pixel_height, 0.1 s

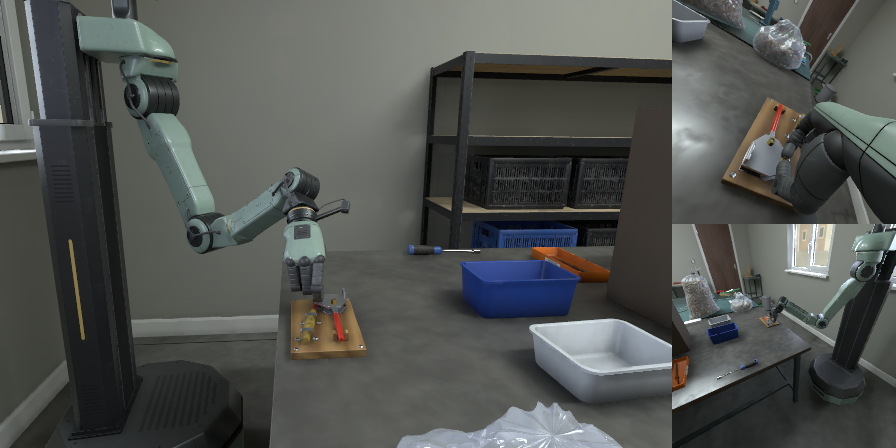R -32 332 777, 13 99 -8, -1 -8 -100, 0, tips 23 44 128, 25 68 130, 8 54 76, -14 52 67. Base. Camera 361, 0 22 98, 100 -1 0

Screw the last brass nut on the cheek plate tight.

R317299029505540497500t501508497i501493496m500499500r500500500 B500500500
